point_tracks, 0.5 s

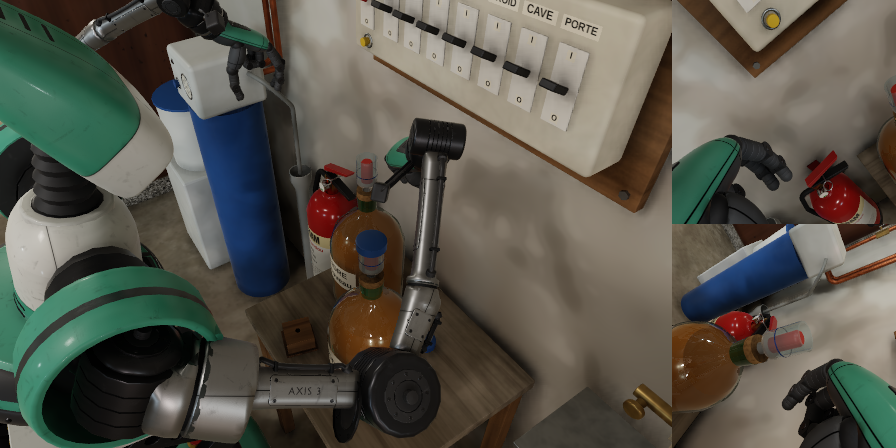R 144 -64 894, 39 50 77, -55 -54 63, 40, tips 15 9 124, 15 84 125, 6 43 74, -10 41 66, -22 39 59. L -149 -260 963, 4 74 67, -84 38 -37, 60, tips 15 -9 124, 24 -84 125, 6 -85 125, -10 -40 66, -21 -39 59. Base. Camera 935, -5 -74 -67
0: (395.8, 145.1, 0.802)
1: (427.3, 195.5, 0.875)
2: (405.4, 178.8, 0.913)
3: (0.015, 0.009, 0.124)
4: (0.015, 0.084, 0.125)
5: (0.006, 0.043, 0.074)
6: (-0.010, 0.041, 0.066)
7: (-0.022, 0.039, 0.059)
10: (246.8, 23.8, 0.883)
11: (237.6, 93.0, 0.948)
12: (275.5, 81.1, 0.978)
13: (0.015, -0.009, 0.124)
14: (0.024, -0.084, 0.125)
15: (0.006, -0.085, 0.125)
16: (-0.010, -0.040, 0.066)
17: (-0.021, -0.039, 0.059)
base: (0.000, 0.000, 0.000)

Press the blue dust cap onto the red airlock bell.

0: (423.0, 208.2, 0.866)
1: (443.9, 253.1, 0.942)
2: (419.7, 237.3, 0.977)
6: (-0.010, 0.040, 0.066)
7: (-0.021, 0.040, 0.059)
10: (246.9, 23.8, 0.883)
11: (237.6, 93.0, 0.948)
12: (275.6, 81.1, 0.978)
13: (0.015, -0.010, 0.124)
